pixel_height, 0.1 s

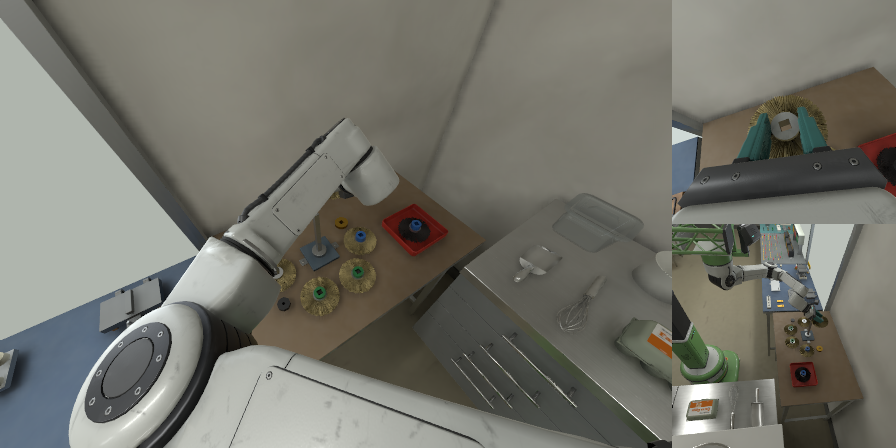R -11 366 471, -31 57 76, 93 0 38, 39. Base. Head -31 50. Camera 649, 0 77 64, 100 0 0

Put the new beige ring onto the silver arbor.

R318188275500501500490 B500500500
